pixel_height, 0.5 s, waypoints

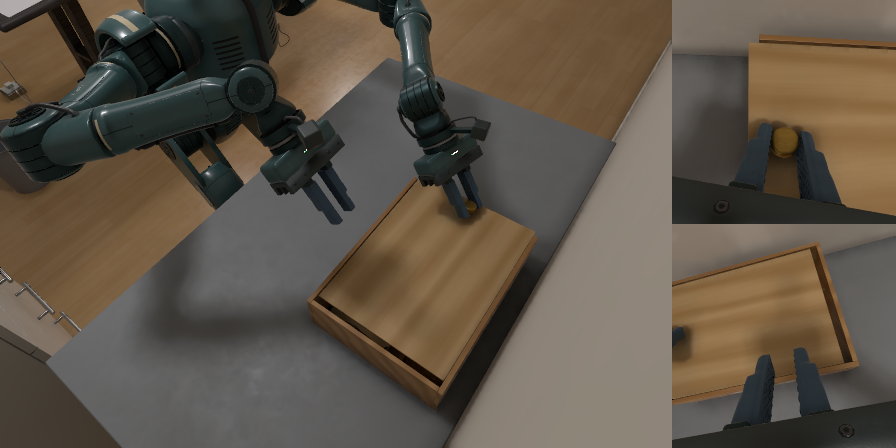R -26 515 404, 49 79 -37, -62 1 -78, 20. L 200 640 500, 42 75 -52, -78 0 -62, 23. Base. Camera 739, -5 80 59, 100 6 0

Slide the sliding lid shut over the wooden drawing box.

R338209224 L466207099500501500494 B500500500
